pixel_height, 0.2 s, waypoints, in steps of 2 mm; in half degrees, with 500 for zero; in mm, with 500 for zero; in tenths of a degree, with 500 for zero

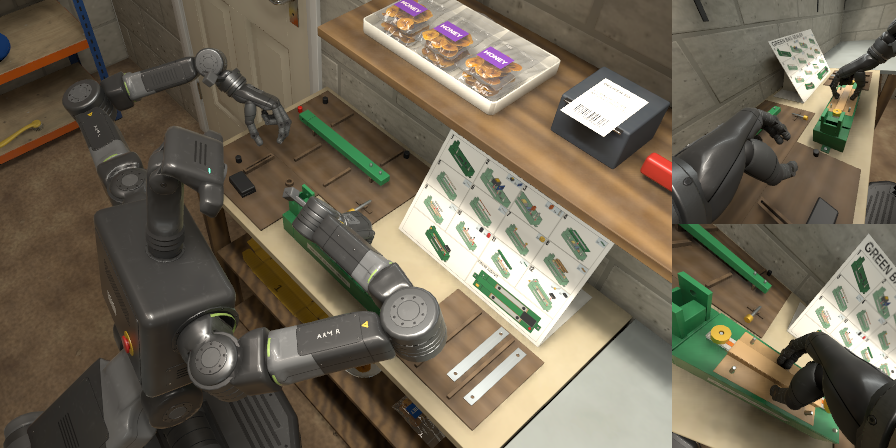R 23 1125 861, -2 100 3, 75 -1 67, 34, tips 15 21 124, 24 70 125, 7 70 125, -10 41 59, -22 40 54. L -163 1052 1130, 16 85 -50, -98 18 -1, 35, tips 15 -22 124, 23 -72 125, 6 -72 125, -10 -40 66, -22 -39 59. Base. Camera 2000, 0 77 63, 100 0 0

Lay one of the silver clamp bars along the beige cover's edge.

R347244439500500500499t500501500i500500500m500500500r500500504l501499503 L269138474t500500500i500500500m500500500r500500500l500500500 B500500500
